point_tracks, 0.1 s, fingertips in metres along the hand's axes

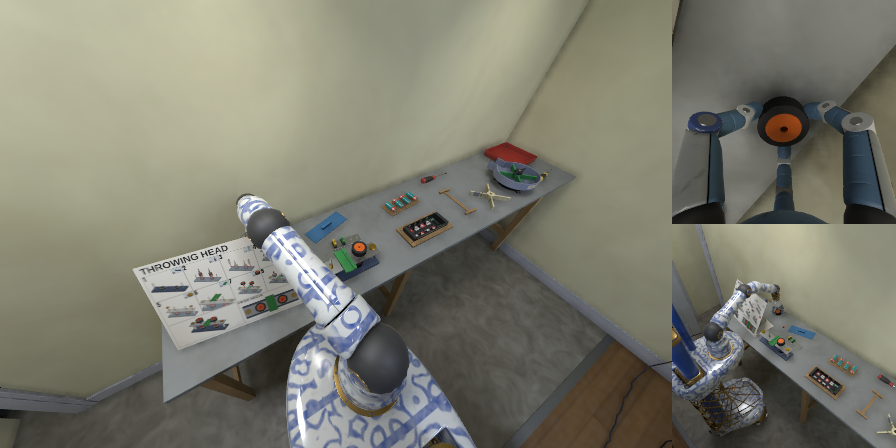R -324 87 980, -6 63 78, -47 -70 53, 52, tips 0 -35 146, 29 17 146, -29 17 146. Base. Camera 803, 0 -67 -74
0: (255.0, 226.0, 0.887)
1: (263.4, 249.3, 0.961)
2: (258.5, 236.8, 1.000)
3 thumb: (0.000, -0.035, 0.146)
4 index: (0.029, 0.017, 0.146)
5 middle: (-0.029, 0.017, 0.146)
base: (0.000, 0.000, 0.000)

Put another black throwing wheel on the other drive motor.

0: (255.0, 226.0, 0.887)
1: (262.9, 247.9, 0.965)
2: (259.0, 238.1, 0.995)
3 thumb: (0.000, -0.024, 0.143)
4 index: (0.015, 0.009, 0.140)
5 middle: (-0.015, 0.008, 0.140)
